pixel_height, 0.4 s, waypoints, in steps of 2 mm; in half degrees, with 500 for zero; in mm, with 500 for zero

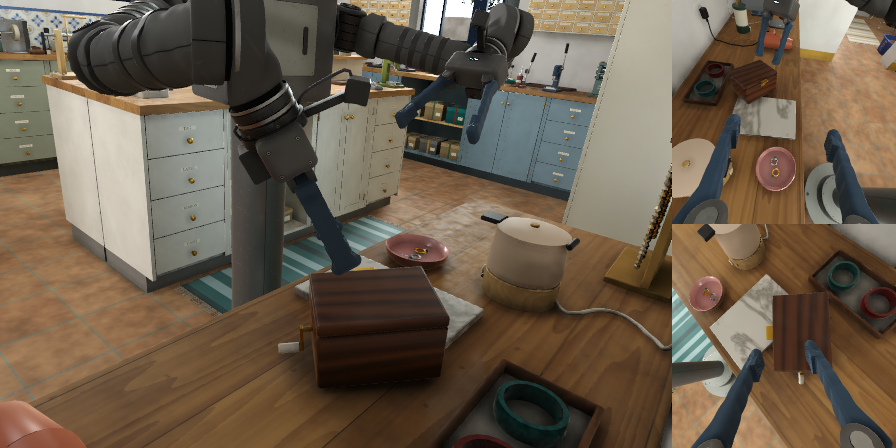R 17 228 502, 46 86 20, 26 8 -96, 62. L 178 132 786, -53 63 -57, -72 1 69, 124. Camera 1205, 3 38 92, 100 -8 0

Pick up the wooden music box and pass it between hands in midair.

R327265480504514497562 L435124537
